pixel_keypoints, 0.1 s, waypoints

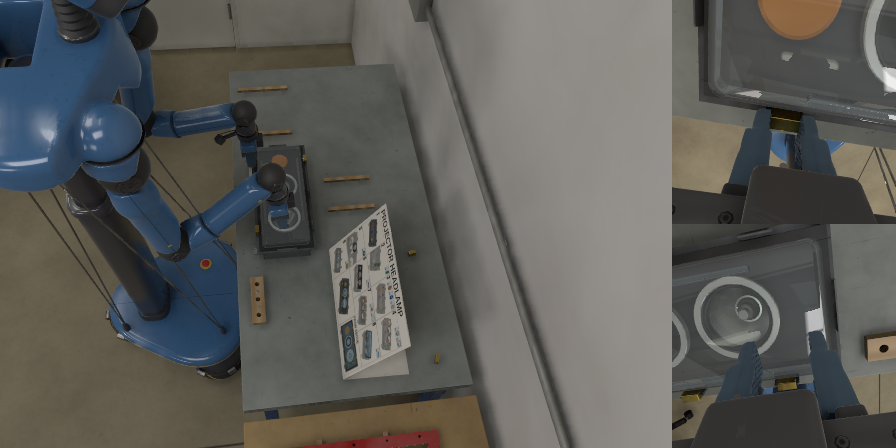R -158 -18 1647, 4 47 88, 12 87 -47, 40. L -280 -213 1832, -4 52 86, 13 85 -51, 23. Base. Camera 1587, 6 -51 -86

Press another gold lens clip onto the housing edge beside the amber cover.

R442458501445477501447503501 L411367501415412499415393502
